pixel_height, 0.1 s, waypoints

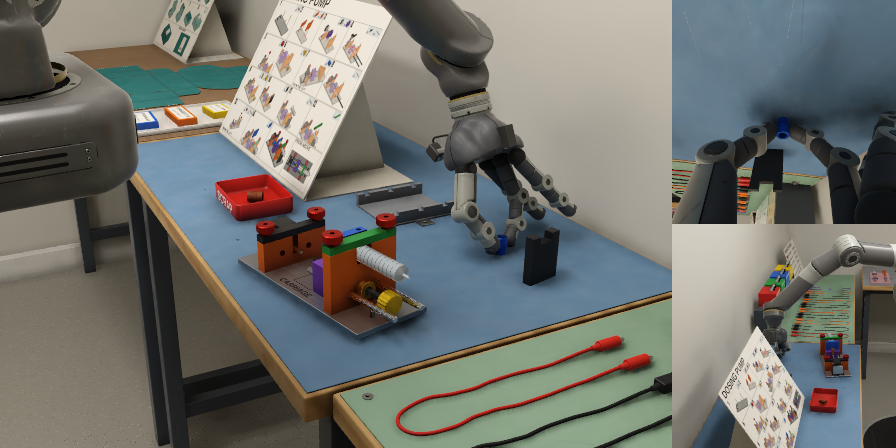R 230 465 1078, 22 93 -30, 80 0 60, 14, tips 0 -21 175, 30 120 162, 0 16 177, -30 120 162. Camera 494, -1 38 92, 100 2 0

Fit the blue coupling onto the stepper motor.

R494229037507499504486t500504499i500492507m500494498r500492507
